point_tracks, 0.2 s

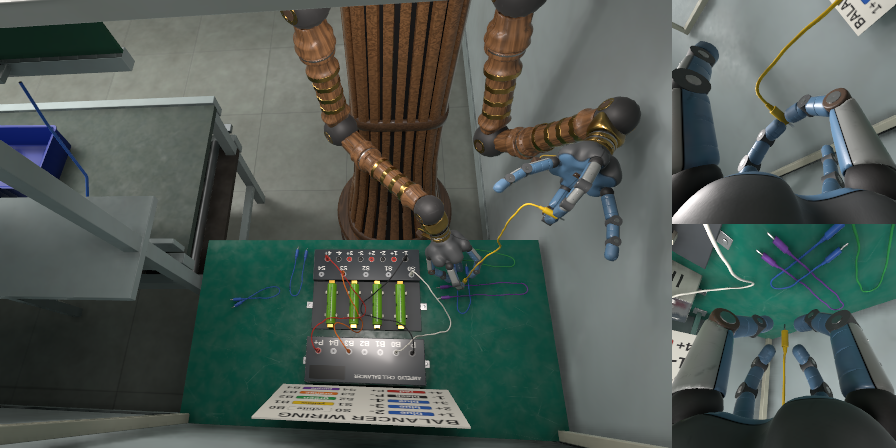R 387 162 1292, 46 71 53, 87 -25 -42, 48, tips 0 -34 178, 33 0 178, 0 33 178, -33 0 178. L 418 -10 793, -60 76 -26, 3 34 94, 5, tips 0 15 161, 115 0 177, 0 -9 159, -116 0 177. Base. Camera 1466, -10 -39 -92
0: (446.7, 248.8, 1.228)
1: (448.2, 276.9, 1.306)
2: (469.8, 272.6, 1.277)
3: (0.000, -0.034, 0.178)
4: (0.033, 0.000, 0.178)
5: (0.000, 0.033, 0.178)
6: (-0.033, 0.000, 0.178)
10: (581.2, 172.2, 0.824)
11: (550.2, 219.9, 0.805)
12: (556.2, 215.3, 0.781)
13: (0.000, 0.015, 0.161)
14: (0.115, 0.000, 0.177)
15: (0.000, -0.009, 0.159)
16: (-0.116, 0.000, 0.177)
base: (0.000, 0.000, 0.000)

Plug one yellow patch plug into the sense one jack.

0: (450.8, 251.9, 1.222)
1: (452.9, 279.9, 1.299)
2: (473.1, 275.9, 1.272)
3: (0.000, -0.032, 0.179)
4: (0.031, 0.000, 0.179)
5: (0.000, 0.030, 0.179)
6: (-0.030, 0.000, 0.179)
10: (581.2, 172.1, 0.824)
11: (550.8, 219.3, 0.802)
12: (555.6, 215.6, 0.784)
13: (0.000, 0.004, 0.153)
14: (0.116, 0.000, 0.177)
15: (0.000, 0.005, 0.148)
